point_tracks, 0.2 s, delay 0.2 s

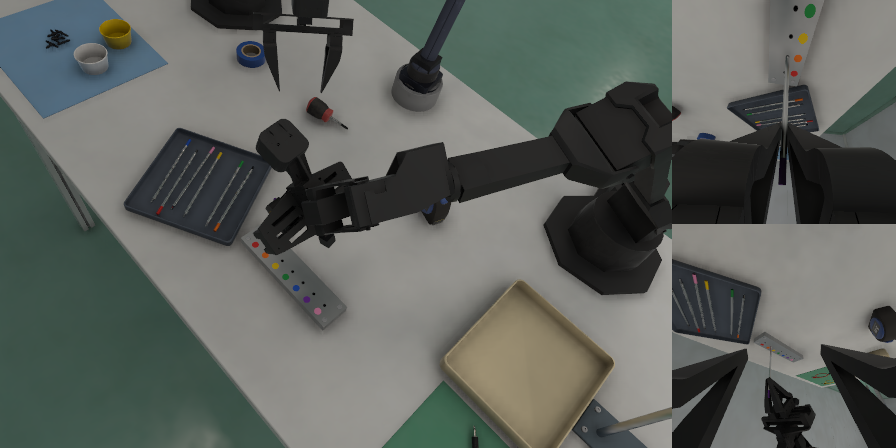R -56 -223 779, -6 92 38, 99 -1 17, 66. L -89 -18 695, -58 2 82, -65 59 -47, 4. Camera 713, 14 -53 -84
0: (302.4, 1.1, 0.733)
1: (272.7, 82.4, 0.771)
2: (326.4, 84.7, 0.786)
10: (319.0, 206.3, 0.597)
11: (266.7, 214.9, 0.689)
12: (278.6, 205.3, 0.700)

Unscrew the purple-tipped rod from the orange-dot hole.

0: (302.5, 1.2, 0.733)
1: (272.7, 82.4, 0.771)
2: (326.4, 84.7, 0.786)
10: (334.3, 179.0, 0.622)
11: (271.8, 216.7, 0.689)
12: (273.5, 204.9, 0.699)
